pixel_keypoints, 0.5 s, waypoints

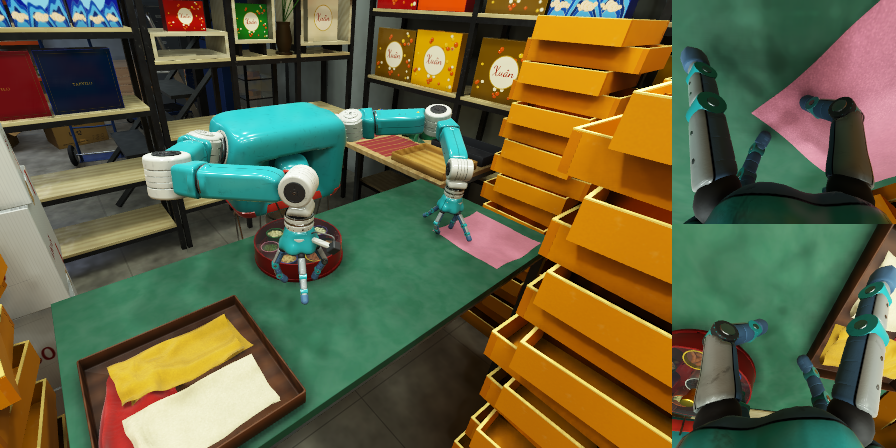R -80 115 790, -4 88 47, -98 5 -19, 50, tips 0 -32 123, 94 0 110, 0 32 123, -92 0 112. L 368 15 1215, -6 85 52, 81 -26 52, 50, tips 0 32 123, 90 0 114, 0 -31 123, -96 0 108. Base. Camera 648, 4 -85 -52

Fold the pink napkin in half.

R497486577511551572479552583t500501500i502500498m500500500r496500497 L615460502614502504599511500t500500500i504500496m500500500r500500501 B500500500
